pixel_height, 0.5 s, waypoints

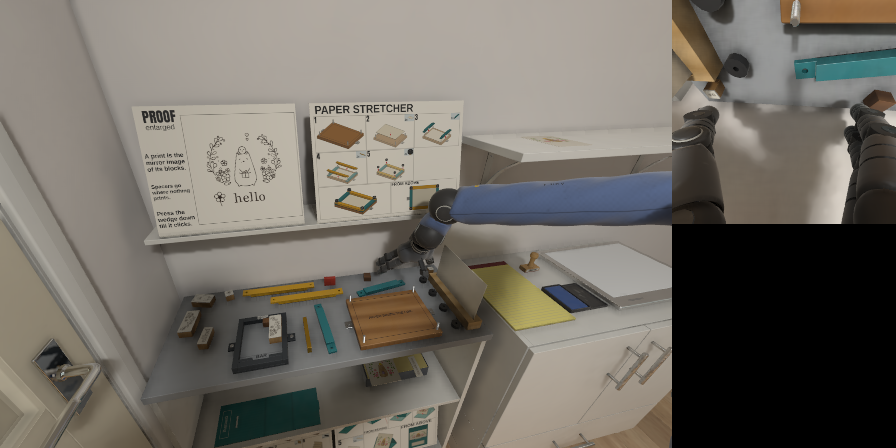R 245 578 779, -2 81 58, -99 5 -11, 152, tips 0 -92 177, 15 91 178, -15 90 178. Base. Head -16 28. Camera 643, 0 47 88, 100 0 0

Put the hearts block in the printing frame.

R407264048t500500500i500500500m500500500 B500500500
